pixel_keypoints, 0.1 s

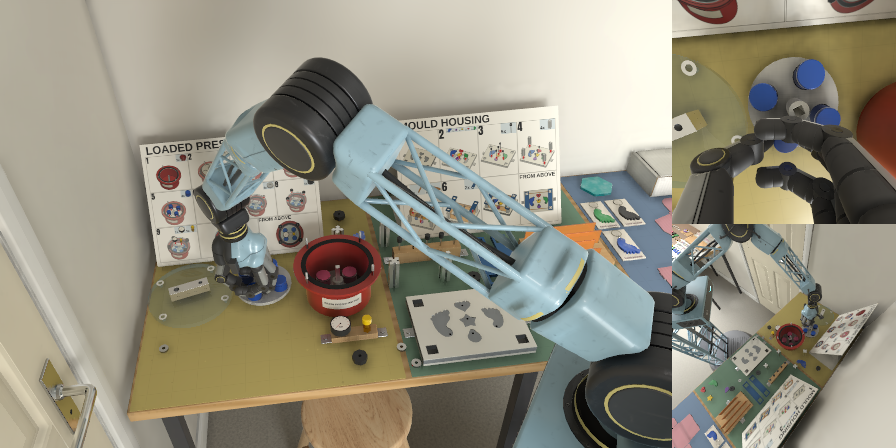R -192 144 1312, 11 71 69, 99 -5 -11, 28, tips 0 -25 175, 30 -20 143, 0 27 179, -30 -20 143. Camera 974, -4 -77 -64

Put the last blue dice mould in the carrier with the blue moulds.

R404540501409594500423592501t500501500i500500499m500493498r500500500
